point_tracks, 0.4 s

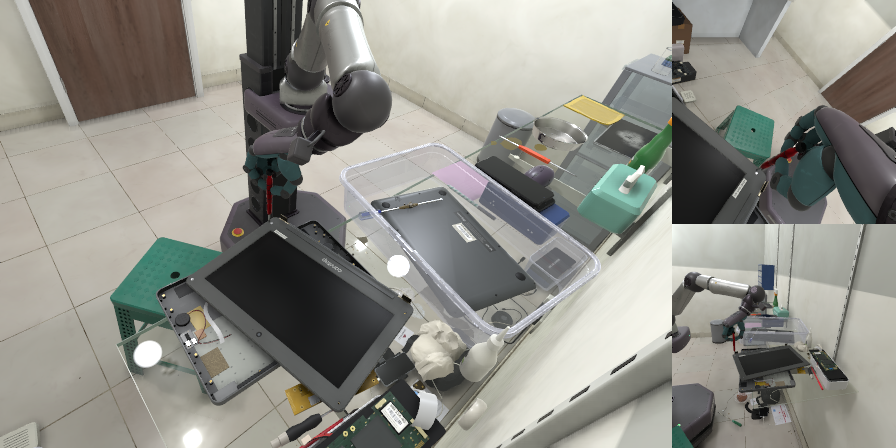R -114 -56 626, -20 69 69, -88 -44 19, 0, tips 19 35 107, 19 55 108, 7 45 63, -11 44 56, -22 42 51. Camera 503, 12 -71 -70
0: (274.6, 129.6, 0.542)
1: (273.7, 193.1, 0.624)
2: (263.7, 188.0, 0.628)
3: (0.019, 0.035, 0.107)
4: (0.019, 0.055, 0.108)
5: (0.007, 0.045, 0.063)
6: (-0.011, 0.044, 0.056)
7: (-0.022, 0.042, 0.051)

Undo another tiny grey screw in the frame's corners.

0: (276.1, 130.7, 0.544)
1: (274.9, 193.6, 0.626)
2: (265.2, 188.5, 0.630)
3: (0.019, 0.040, 0.104)
4: (0.020, 0.051, 0.106)
